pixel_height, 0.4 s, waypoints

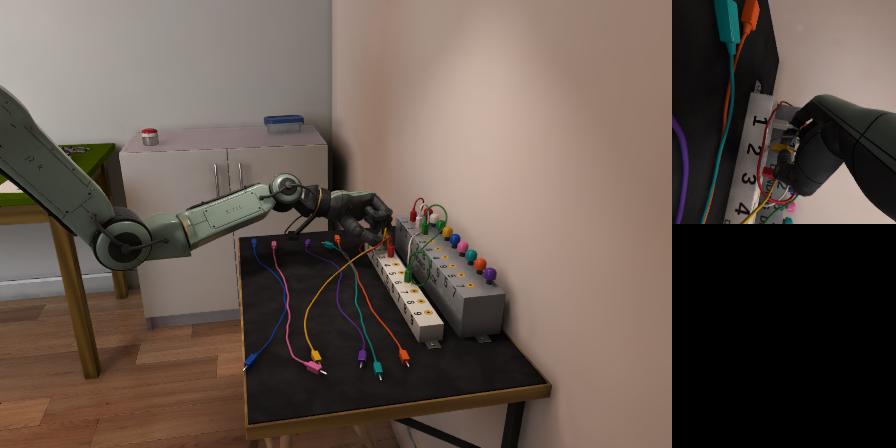R 123 468 1058, 76 48 -44, 55 -12 83, 0, tips 21 43 128, 26 68 132, 8 55 75, -14 53 67. Base. Camera 529, 0 38 93, 100 0 0

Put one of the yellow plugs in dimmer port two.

R388242051502500499501t502512495i501486492m500499500r500499500
